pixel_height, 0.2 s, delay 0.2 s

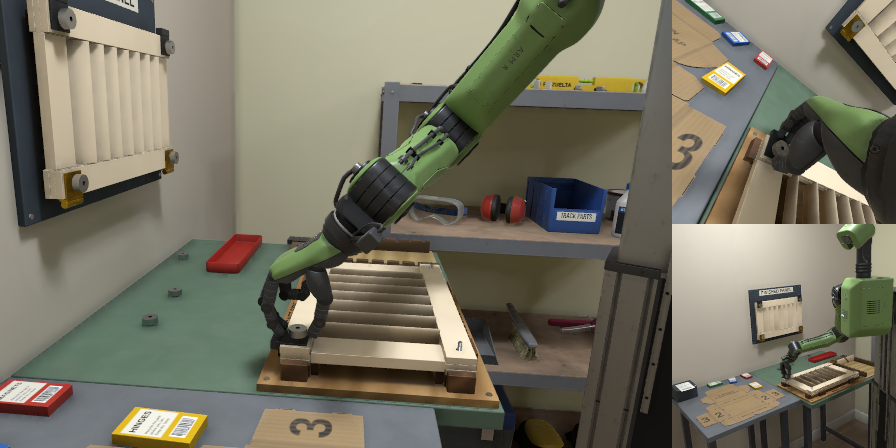R -43 301 650, 0 100 8, -98 -1 19, 30, tips 15 24 124, 24 69 125, 6 69 125, -10 40 66. Base. Camera 364, 1 23 97, 100 -4 0

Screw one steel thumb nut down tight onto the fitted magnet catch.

R296327062500501500492t500504500i500496500m500496500r500500499 B500500500
